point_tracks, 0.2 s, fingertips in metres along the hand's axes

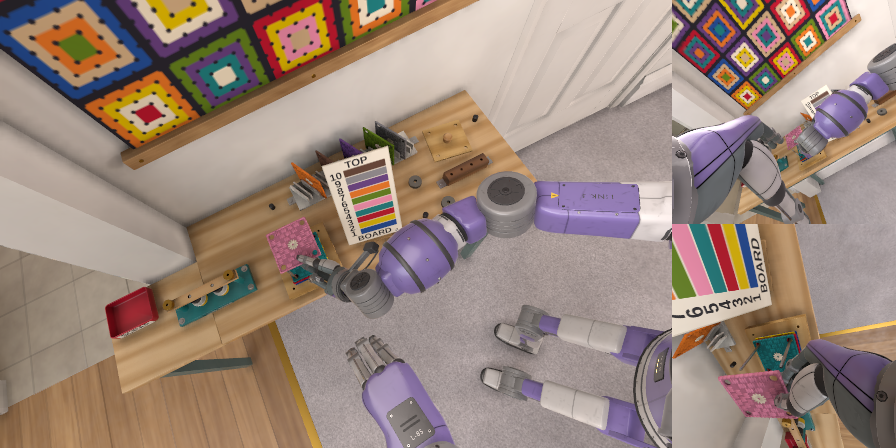R -74 82 811, -86 -36 37, 24 36 90, 2, tips 14 38 124, 24 55 126, 6 56 125, -10 43 56. L 78 212 470, 0 27 96, 52 82 -23, 96, tips 15 12 123, 21 -106 124, 4 -106 125, -13 -107 122. Base. Camera 926, -16 -33 -93
0: (348.4, 280.5, 0.767)
1: (301.2, 257.5, 0.801)
2: (304.3, 260.1, 0.822)
3 thumb: (0.014, 0.038, 0.124)
4 index: (0.024, 0.055, 0.126)
5 middle: (0.006, 0.056, 0.125)
6 ring: (-0.010, 0.043, 0.056)
10: (412.5, 402.4, 0.355)
11: (418.4, 424.2, 0.457)
12: (370.0, 343.2, 0.484)
13 thumb: (0.015, 0.012, 0.123)
14 index: (0.021, -0.106, 0.124)
15 middle: (0.004, -0.106, 0.125)
16 ring: (-0.013, -0.107, 0.122)
base: (0.000, 0.000, 0.000)

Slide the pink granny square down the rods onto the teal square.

0: (348.4, 279.9, 0.768)
1: (301.2, 257.3, 0.803)
2: (304.0, 259.7, 0.821)
3 thumb: (0.016, 0.052, 0.119)
4 index: (0.022, 0.047, 0.123)
5 middle: (0.006, 0.051, 0.122)
10: (412.6, 402.4, 0.355)
11: (418.5, 424.1, 0.457)
12: (370.1, 343.1, 0.484)
